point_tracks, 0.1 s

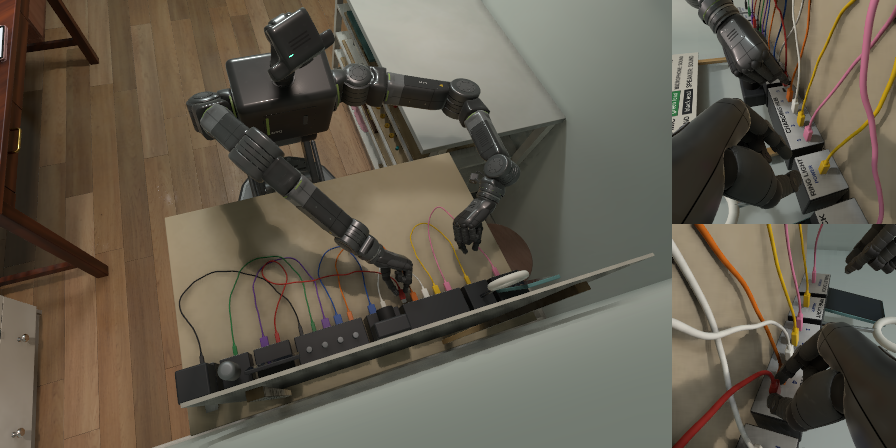R 179 182 988, 22 94 27, 95 -26 15, 4, tips 15 34 124, 16 60 127, 7 45 62, -10 43 56, -22 42 51. L 370 66 988, 19 95 26, 95 -24 18, 5, tips 15 -32 124, 15 -62 126, 7 -44 74, -10 -40 66, -21 -39 59. Base. Camera 997, 6 -43 -90
0: (392.1, 248.9, 0.956)
1: (395.7, 290.1, 0.986)
2: (403.6, 287.6, 0.989)
3: (0.015, 0.034, 0.124)
4: (0.016, 0.060, 0.127)
5: (0.007, 0.045, 0.062)
6: (-0.010, 0.043, 0.056)
7: (-0.022, 0.042, 0.051)
10: (464.9, 205.1, 0.957)
11: (473.1, 245.6, 0.990)
12: (464.9, 247.9, 0.986)
13: (0.015, -0.032, 0.124)
14: (0.015, -0.062, 0.126)
15: (0.007, -0.044, 0.074)
16: (-0.010, -0.040, 0.066)
17: (-0.021, -0.039, 0.059)
base: (0.000, 0.000, 0.000)

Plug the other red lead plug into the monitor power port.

0: (391.6, 249.2, 0.957)
1: (396.1, 290.3, 0.986)
2: (402.8, 288.2, 0.989)
3: (0.017, 0.045, 0.120)
4: (0.017, 0.048, 0.122)
6: (-0.011, 0.043, 0.056)
7: (-0.022, 0.042, 0.050)
13: (0.015, -0.033, 0.124)
15: (0.006, -0.044, 0.074)
